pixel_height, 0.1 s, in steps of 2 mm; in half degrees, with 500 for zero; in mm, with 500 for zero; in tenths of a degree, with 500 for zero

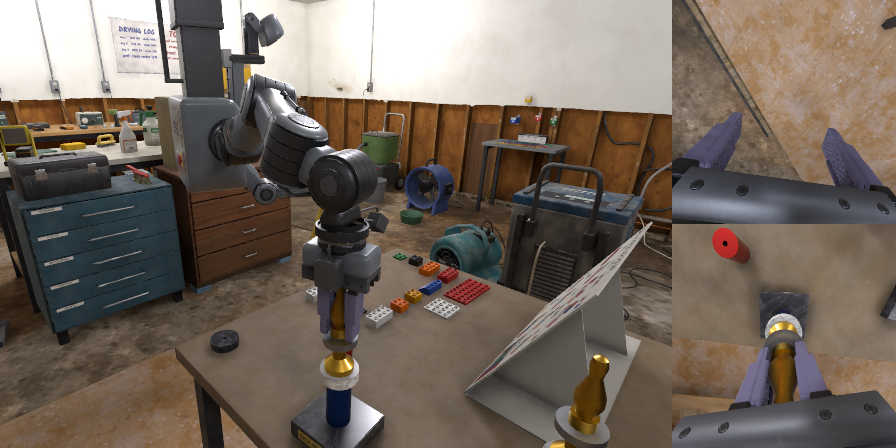R 10 321 471, 0 100 -1, 89 0 -45, 28. L 38 599 1730, 1 100 0, -31 0 -95, 94. Base. Camera 1323, 1 34 94, 100 -1 0

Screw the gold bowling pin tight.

R338329496501555500495 L341218362500500500500 B500500500
